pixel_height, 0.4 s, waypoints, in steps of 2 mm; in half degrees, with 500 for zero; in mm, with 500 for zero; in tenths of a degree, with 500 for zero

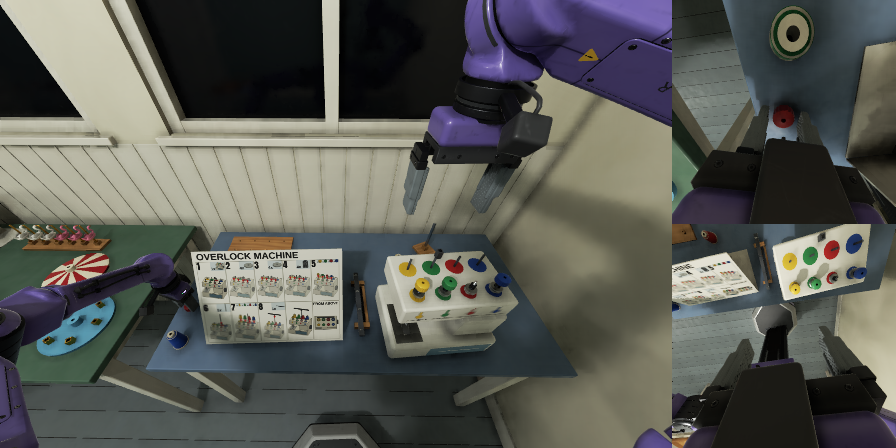R 160 200 260, 0 100 0, 100 0 3, 94. L -504 721 369, 1 100 0, 95 -1 -31, 42. Base. Camera 1466, 0 68 73, 100 0 0

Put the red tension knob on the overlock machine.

R445201633 L188305368500500500500 B500500500
